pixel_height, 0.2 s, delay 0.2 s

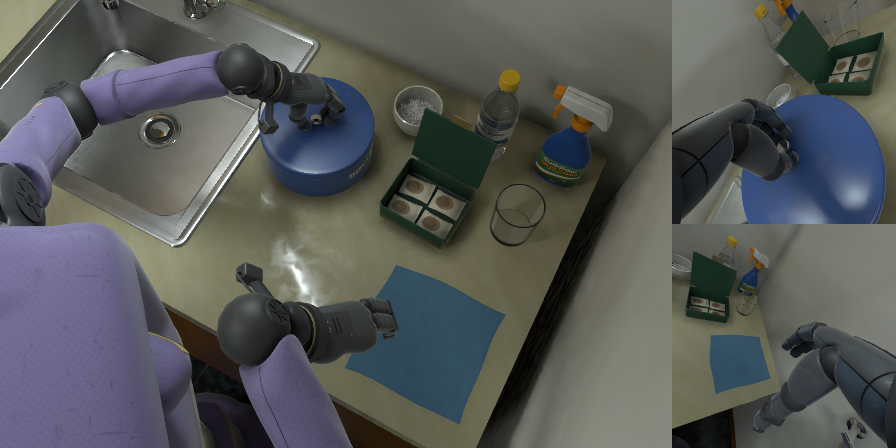R -5 867 249, 0 100 0, 96 0 28, 83, tips 17 -11 104, 26 92 107, 7 92 107. L -59 1058 681, 2 100 -2, -91 1 -40, 20, tips 19 -28 104, 26 -64 105, 7 -64 105. Camera 1161, -2 91 42, 100 2 0

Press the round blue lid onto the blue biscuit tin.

R345335295500500500500 L312121101500500501544t497526499i500494501m500483500
